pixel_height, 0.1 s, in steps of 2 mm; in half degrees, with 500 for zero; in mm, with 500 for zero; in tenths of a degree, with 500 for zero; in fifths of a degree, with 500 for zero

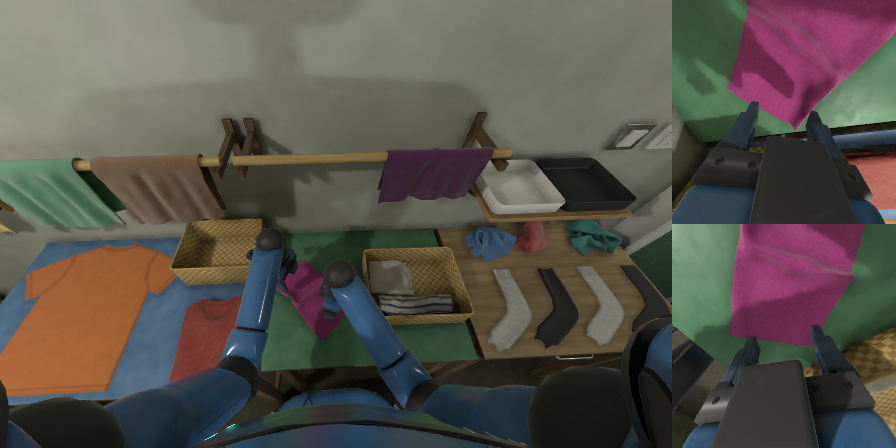R -5 786 301, -6 100 5, 34 -3 94, 75. L -159 786 399, 6 100 6, -33 7 -94, 69. Base. Head -3 52. Camera 1626, 0 78 62, 100 0 0

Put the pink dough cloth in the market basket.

R333300421503484501500 L287277422501484497503 B500500500
